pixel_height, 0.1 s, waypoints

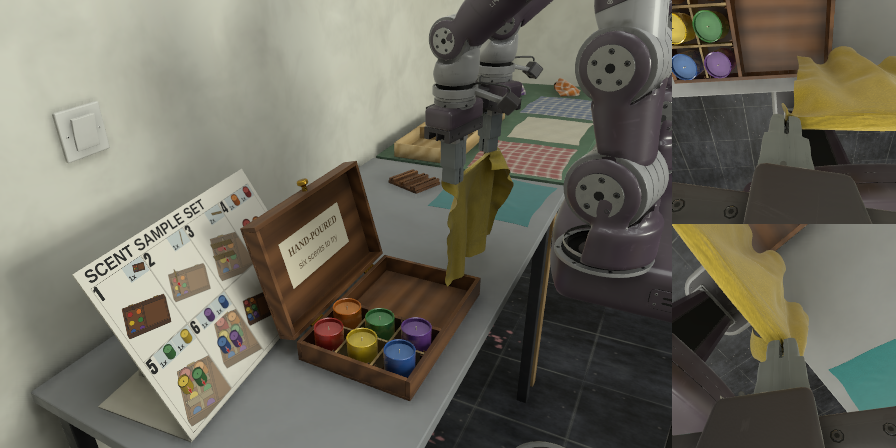R 270 357 1016, -2 100 -1, -54 0 84, 2. L 175 356 870, 1 100 2, 71 -2 71, 2. Base. Camera 650, -3 45 89, 100 6 0

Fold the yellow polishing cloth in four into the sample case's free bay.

R499146291501502498498 L459176293499498502502 B500501500
